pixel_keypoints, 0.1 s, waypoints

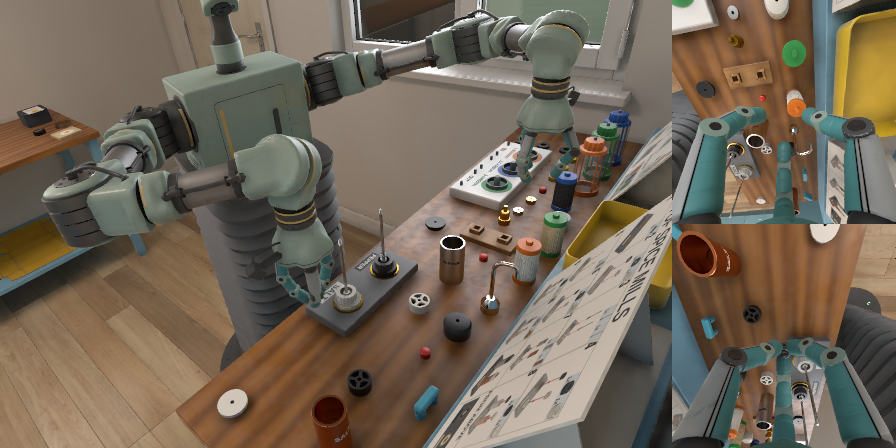R -39 117 731, 12 82 55, -31 -50 81, 7, tips 0 -11 146, 10 6 146, -10 5 146. L 389 -105 865, 11 82 57, 93 12 -36, 47, tips 0 32 147, 27 -16 147, -28 -16 147. Base. Camera 680, -11 -82 -56

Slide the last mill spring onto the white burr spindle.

R477453537488548540484537531t500508496i489493494m511496494 L708329500719420499678416501t500500500i500500500m500500500 B500501500
